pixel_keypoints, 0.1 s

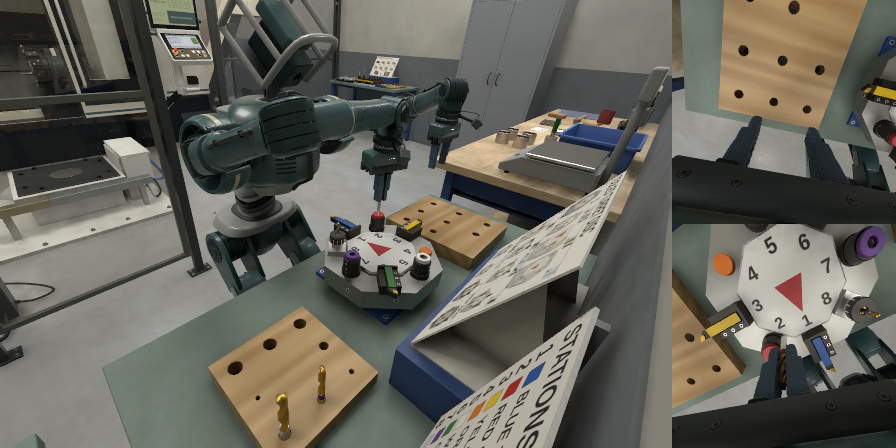R 115 -73 792, -5 86 51, -87 22 -45, 7. L 317 -193 957, -5 86 52, -71 34 -62, 53. Base. Camera 1350, 4 -86 -51

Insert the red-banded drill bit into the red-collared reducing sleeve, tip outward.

R550384537547449533542451538 L608348499 B500500500
